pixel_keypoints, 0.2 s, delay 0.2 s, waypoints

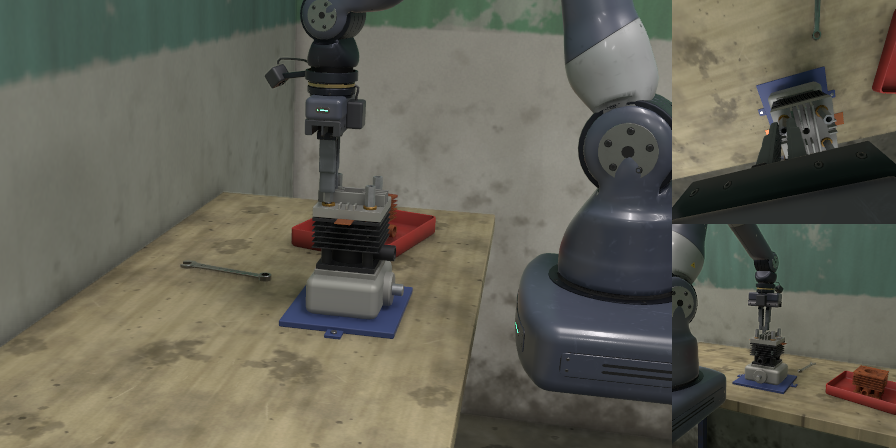R -10 -57 1237, -3 96 28, 18 -27 95, 11. Base. Camera 1238, 3 -96 -27

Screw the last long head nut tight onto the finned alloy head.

R494304500488441496495431503 B500500500
